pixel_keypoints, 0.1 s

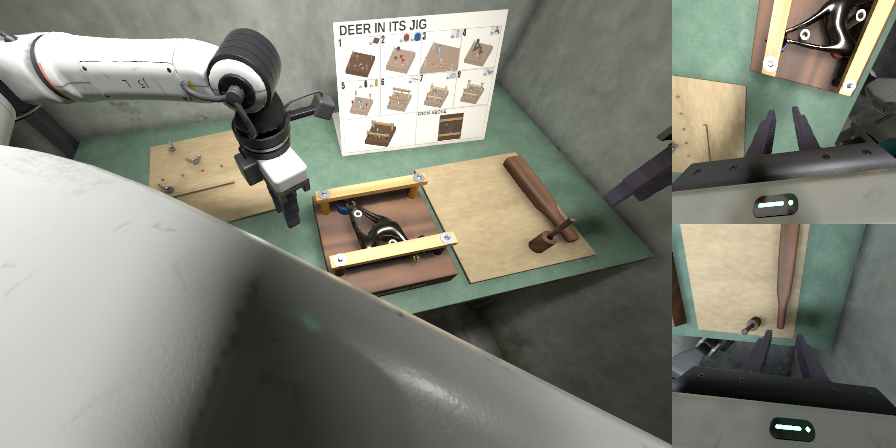R 524 -53 473, 0 52 86, 98 -15 9, 44. L -91 -21 493, 0 52 85, 58 70 -43, 31. Base. Head 28 59. Camera 541, 0 -51 -86

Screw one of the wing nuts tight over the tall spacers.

R864375501 L413394564438472557422450548 B500500500
